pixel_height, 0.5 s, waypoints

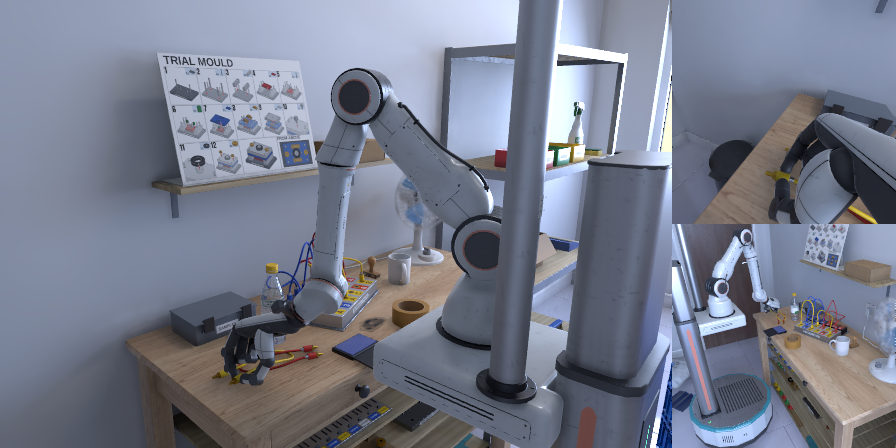R -221 620 991, -32 90 -31, -77 -5 64, 2, tips 25 49 154, 26 79 157, 9 64 89, -15 61 79, -32 59 72. Base. Camera 641, 0 25 97, 100 0 0

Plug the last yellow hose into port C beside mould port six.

R237377031500500500498t502511496i502490495m500500501r500500501l501500502 B500500500
